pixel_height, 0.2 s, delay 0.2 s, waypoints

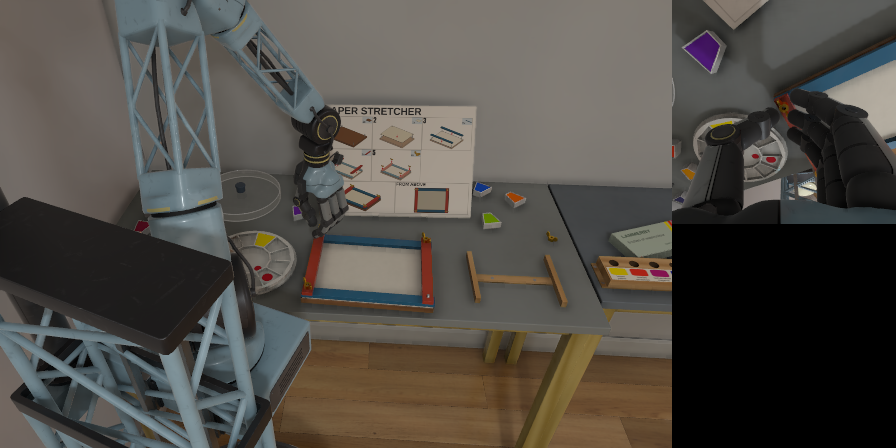R -48 782 998, -1 100 0, 81 1 -59, 10, tips 0 -18 176, 30 16 178, 0 15 178, -30 16 179. Base. Camera 864, 0 62 78, 100 0 0

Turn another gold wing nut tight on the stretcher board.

R317220085500452500501t500500500i500500500m500501500r500499499 B500500500
